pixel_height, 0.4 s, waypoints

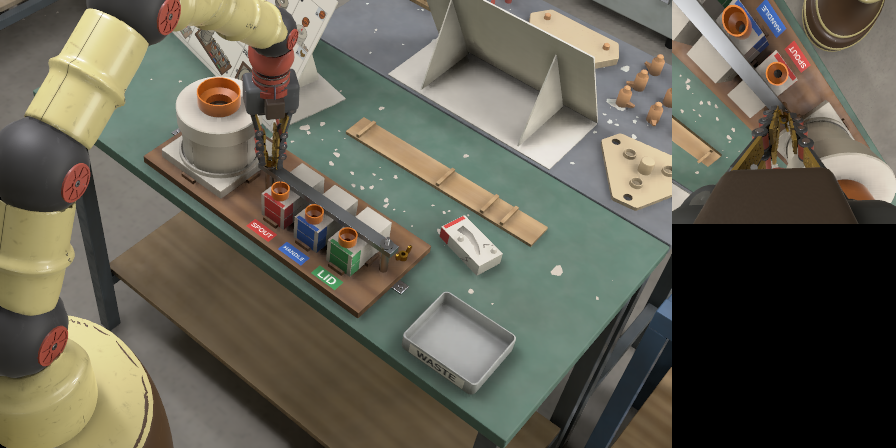R -48 1221 1244, 0 100 0, -97 0 -22, 14. Camera 1316, 5 75 66, 100 -6 0

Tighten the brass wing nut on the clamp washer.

R269154095501501500514
